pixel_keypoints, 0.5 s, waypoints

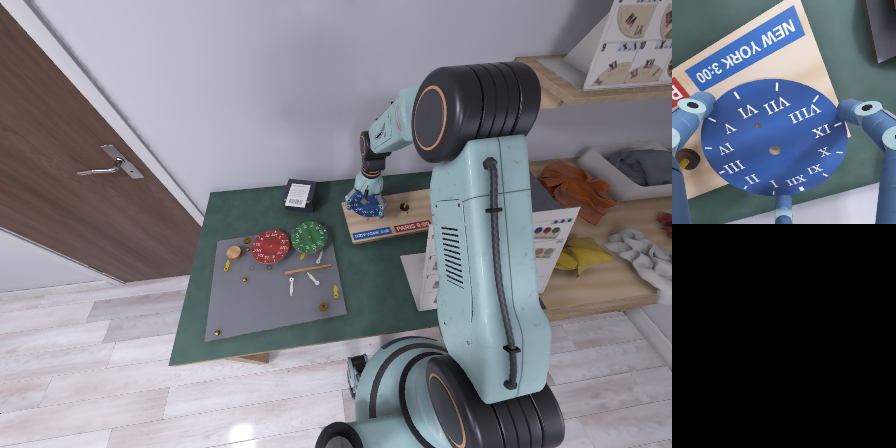R 106 -74 808, 0 56 83, -71 -59 39, 125, tips 0 -72 147, 51 29 147, -69 40 147. Base. Head -7 56. Camera 733, 0 -56 -83

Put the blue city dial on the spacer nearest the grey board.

R531441534541490533515461525t500512502i483491500m516491505
